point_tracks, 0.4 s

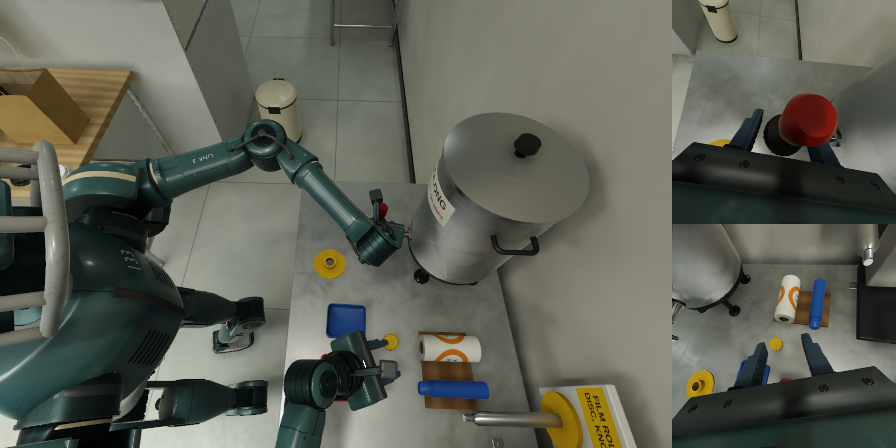R 98 260 601, 64 17 75, 32 83 -46, 48. L 106 -3 787, 15 -21 97, 98 20 -10, 57. Base. Camera 839, 1 -48 -87
0: (348.0, 370.4, 0.511)
1: (379.1, 340.9, 0.617)
2: (393.2, 377.3, 0.586)
10: (376.4, 233.5, 0.671)
11: (392.4, 224.9, 0.783)
12: (362.2, 219.0, 0.791)
base: (0.000, 0.000, 0.000)

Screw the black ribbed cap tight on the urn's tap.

0: (347.9, 370.4, 0.511)
1: (379.0, 340.8, 0.616)
2: (393.1, 377.2, 0.585)
10: (382.8, 234.2, 0.669)
11: (391.6, 222.1, 0.786)
12: (360.9, 221.4, 0.786)
